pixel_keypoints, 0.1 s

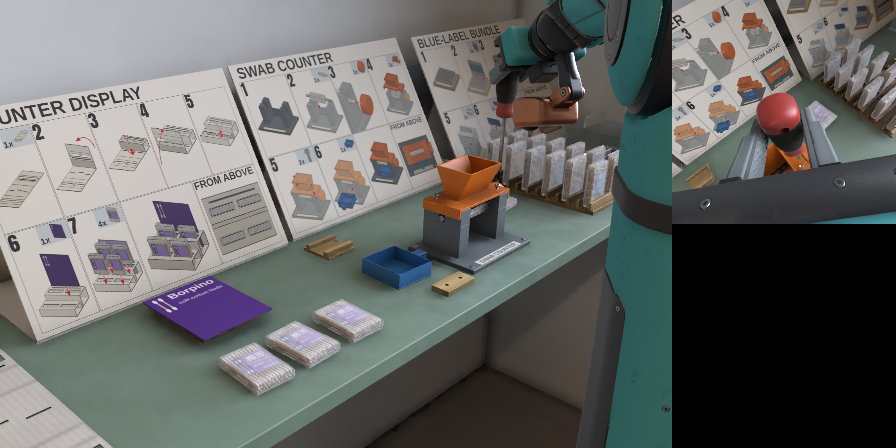R 260 -225 1130, -23 19 95, 96 -10 25, 33. Camera 500, 0 -92 -39

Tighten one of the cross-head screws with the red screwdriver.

R709230498664280502675280495
